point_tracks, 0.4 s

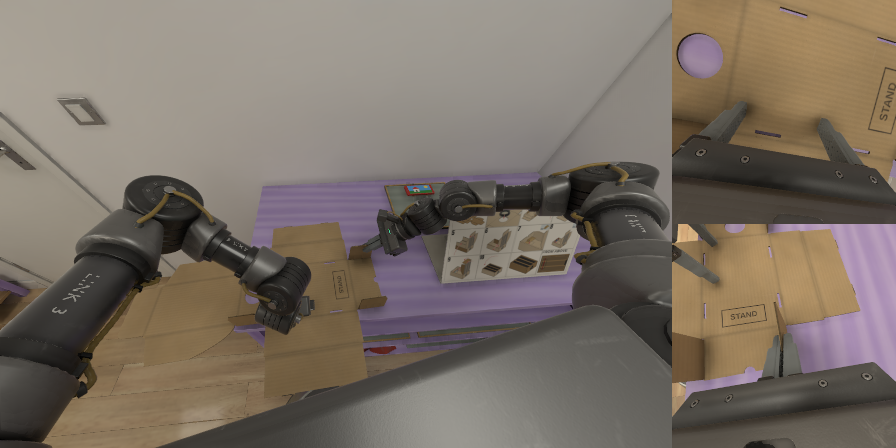R 96 74 698, -65 45 61, -13 -86 49, 2. L -126 241 652, -5 31 95, 99 -10 9, 99. Base. Head -15 50. Camera 671, 0 -64 -76
0: (397.6, 230.0, 0.625)
1: (366.6, 249.8, 0.693)
2: (365.2, 243.4, 0.704)
10: (285.2, 307.7, 0.538)
11: (312.3, 302.9, 0.657)
12: (270.9, 308.5, 0.647)
base: (0.000, 0.000, 0.000)
head: (-0.261, 0.871)

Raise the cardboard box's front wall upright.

0: (394.6, 226.7, 0.627)
1: (364.8, 247.9, 0.694)
2: (363.5, 242.2, 0.705)
10: (285.9, 308.5, 0.545)
11: (312.6, 304.0, 0.664)
12: (271.6, 309.6, 0.654)
